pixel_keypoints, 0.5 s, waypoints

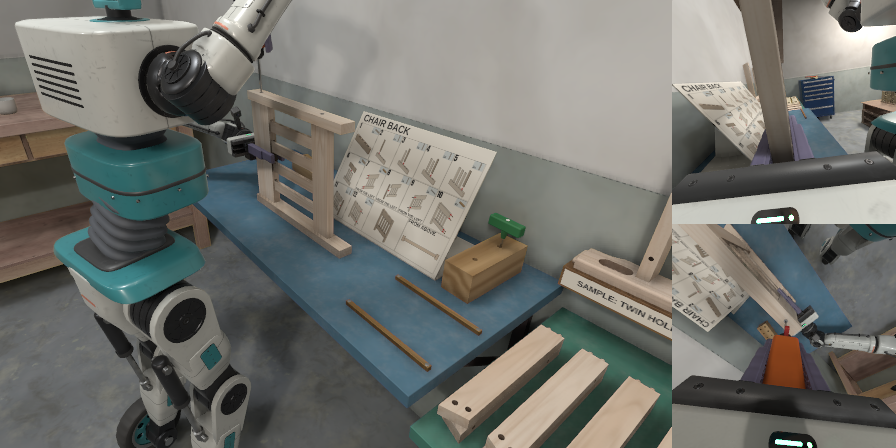R -193 -444 1056, 5 73 68, -97 -11 20, 42. L -163 -182 1148, 62 38 -69, -79 29 -54, 20. Base. Camera 563, 1 -87 -49

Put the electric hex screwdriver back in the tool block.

R412150495432228497412227495 L418382500436400504443397495 B500500500
